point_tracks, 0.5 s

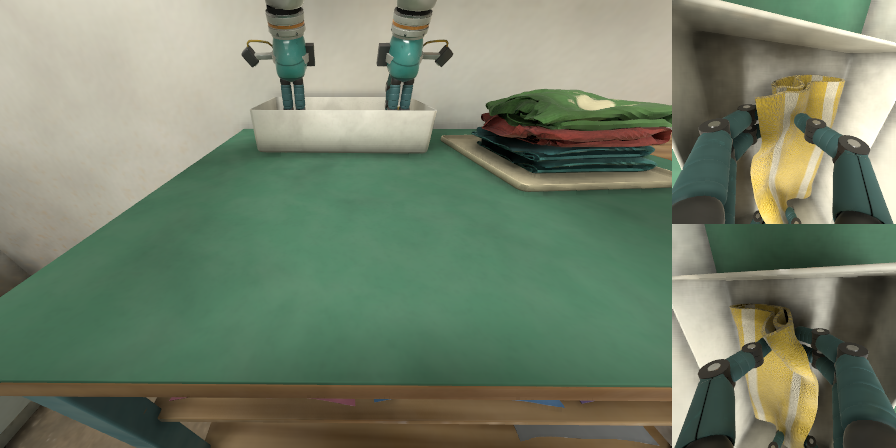R 120 -236 496, 0 55 84, 1 84 -55, 23, tips 0 -20 145, 12 19 146, -12 21 147. L -80 -234 493, 0 56 83, -1 -83 56, 22, tips 0 20 145, 12 -19 146, -12 -20 147. Base. Head 0 36. Camera 149, 0 -81 -58
0: (403.2, 51.8, 0.395)
1: (388.0, 110.7, 0.507)
2: (390.8, 121.9, 0.484)
3: (0.000, -0.020, 0.145)
4: (0.012, 0.019, 0.146)
5: (-0.012, 0.021, 0.147)
10: (289.5, 51.8, 0.394)
11: (299.4, 111.5, 0.505)
12: (297.8, 122.4, 0.481)
13: (0.000, 0.020, 0.145)
14: (0.012, -0.019, 0.146)
15: (-0.012, -0.020, 0.147)
base: (0.000, 0.000, 0.000)
head: (0.002, 0.621)

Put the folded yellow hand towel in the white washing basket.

0: (403.6, 51.0, 0.392)
1: (388.2, 110.9, 0.504)
2: (391.4, 122.7, 0.478)
3: (0.000, -0.022, 0.146)
4: (0.012, 0.021, 0.146)
10: (289.1, 50.8, 0.390)
11: (299.1, 111.4, 0.502)
12: (297.3, 123.0, 0.475)
13: (0.000, 0.022, 0.145)
14: (0.012, -0.022, 0.147)
15: (-0.012, -0.022, 0.147)
head: (0.003, 0.620)
